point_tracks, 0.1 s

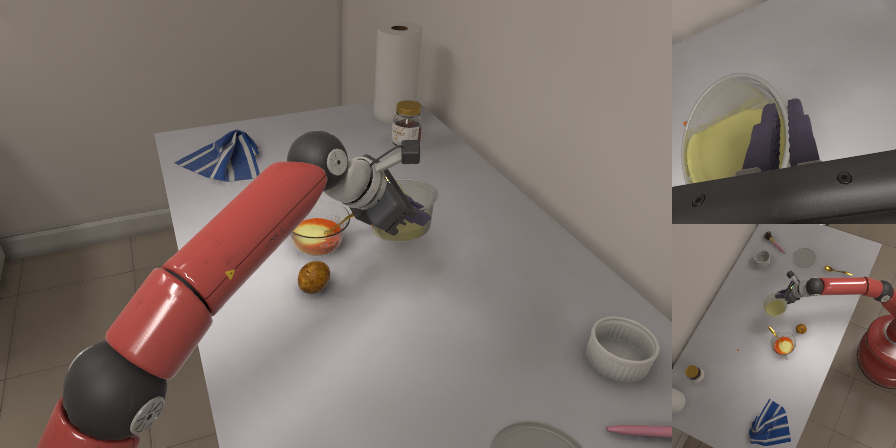R 126 -16 878, 67 28 69, 35 69 -63, 9. Camera 1409, 0 -81 -58
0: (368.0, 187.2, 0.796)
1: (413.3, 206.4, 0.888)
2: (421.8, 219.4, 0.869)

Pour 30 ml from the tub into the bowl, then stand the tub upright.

0: (395.3, 205.5, 0.788)
1: (436.8, 222.0, 0.881)
2: (443.8, 235.7, 0.866)
